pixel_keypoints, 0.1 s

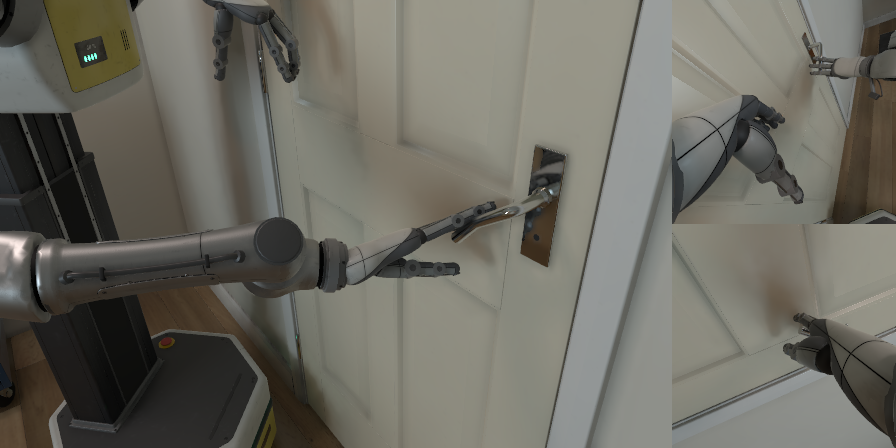R 143 95 664, 76 64 10, 62 -77 17, 59, tips 26 88 116, 37 157 101, 6 170 104, -23 166 90. L -135 -244 832, 6 87 50, -98 -4 20, 104, tips 9 10 133, 25 -112 135, 6 -113 135, -11 -113 131. Camera 1305, -6 -87 -49

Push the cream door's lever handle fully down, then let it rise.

R548531496595659496631594496t500499500i500500501m500498502r497479526 L407156499382276499454274499
